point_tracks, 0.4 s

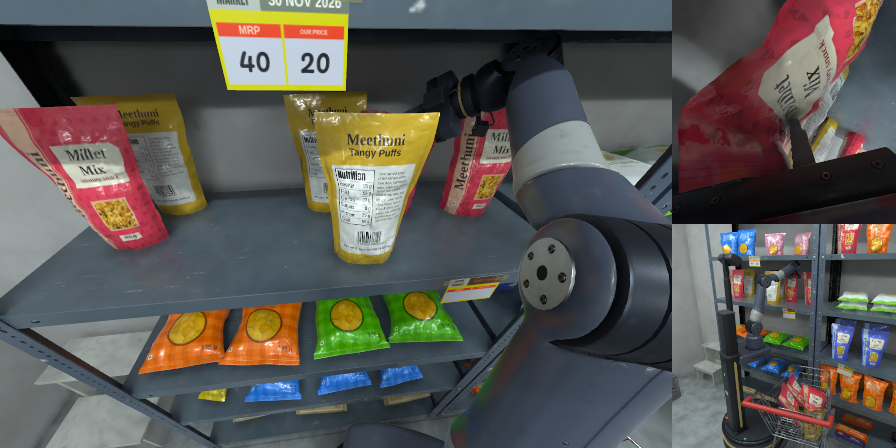R 142 -217 501, -68 6 73, -4 99 -12, 16. Base. Head 13 38. Camera 1616, 0 -79 -61
0: (455.9, 101.6, 0.413)
1: (398.4, 118.5, 0.503)
2: (398.3, 133.8, 0.499)
base: (0.000, 0.000, 0.000)
head: (0.235, 0.657)

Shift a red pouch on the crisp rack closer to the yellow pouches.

0: (456.1, 99.1, 0.417)
1: (398.4, 116.9, 0.504)
2: (398.2, 125.6, 0.503)
head: (0.232, 0.657)
